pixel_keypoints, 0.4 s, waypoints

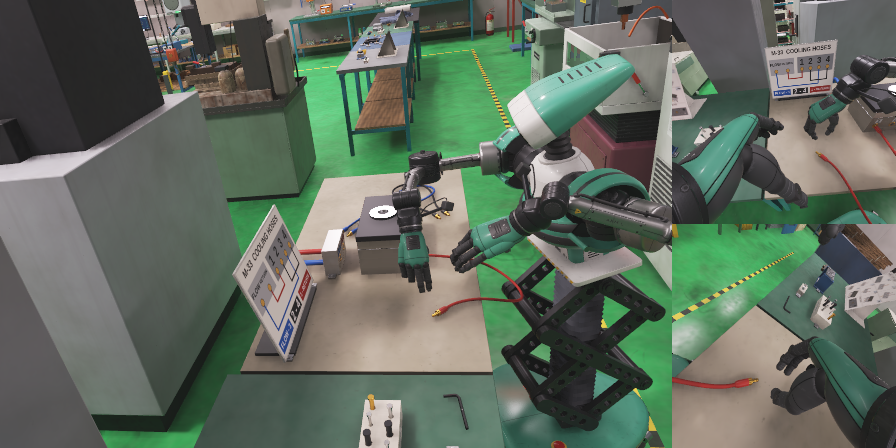R 232 152 1334, 22 84 50, -9 53 -85, 28, tips 15 25 124, 24 68 125, 6 68 125, -10 40 66, -21 39 59. L 322 64 1135, 7 54 84, 99 -16 2, 96, tips 15 12 123, 21 -106 124, 4 -106 125, -13 -107 122, -28 -104 102. Base. Camera 880, -14 -88 -45

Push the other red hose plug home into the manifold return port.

R589539500589589499597604499t500500500i500500500m500499500r500500500l500500500 L653498500 B500500500
